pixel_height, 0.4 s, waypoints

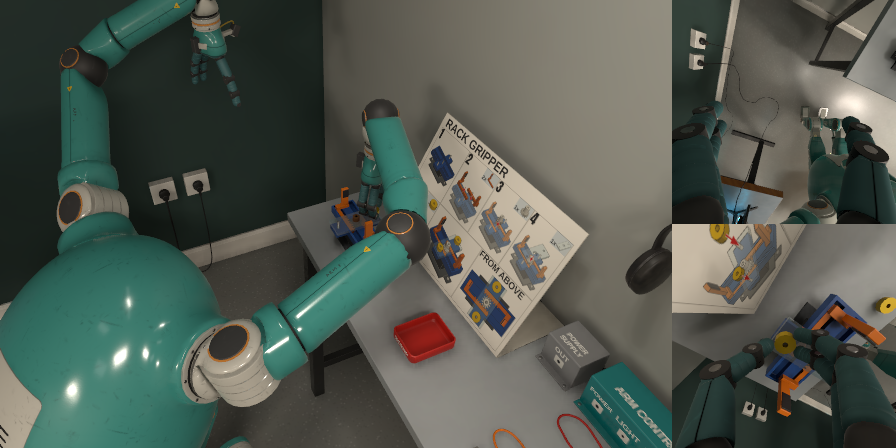R 84 857 989, -1 100 0, -45 0 -89, 21, tips 0 -20 146, 12 19 147, -12 18 146. L -277 676 1200, 0 100 0, 69 0 -72, 126, tips 0 75 145, 12 -74 147, -12 -74 147. Base. Camera 946, 0 68 74, 100 0 0

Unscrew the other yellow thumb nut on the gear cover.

R374206090499594500504t500499500i500502500m500503500 B500500500
